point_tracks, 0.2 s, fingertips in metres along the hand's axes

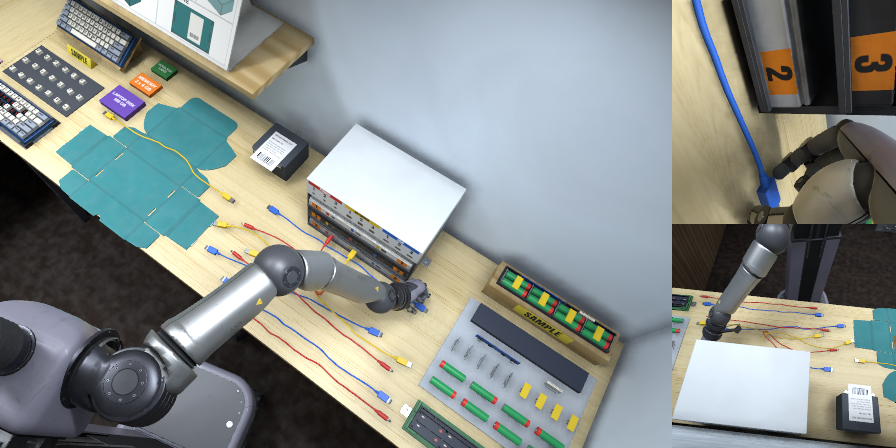R 208 204 1164, 37 66 66, 57 -72 40, 15, tips 11 19 105, 13 58 105, 6 36 62, -9 34 56. Base. Camera 1130, 5 -45 -89
0: (403.7, 275.7, 1.084)
1: (412.7, 308.4, 1.157)
2: (419.6, 297.5, 1.171)
3 thumb: (0.011, 0.019, 0.105)
4 index: (0.013, 0.058, 0.105)
5 middle: (0.006, 0.036, 0.062)
6 ring: (-0.009, 0.034, 0.056)
base: (0.000, 0.000, 0.000)

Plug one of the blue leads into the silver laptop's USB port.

0: (403.7, 275.9, 1.086)
1: (412.6, 308.6, 1.158)
2: (419.5, 297.7, 1.172)
3 thumb: (0.013, 0.022, 0.104)
4 index: (0.013, 0.057, 0.105)
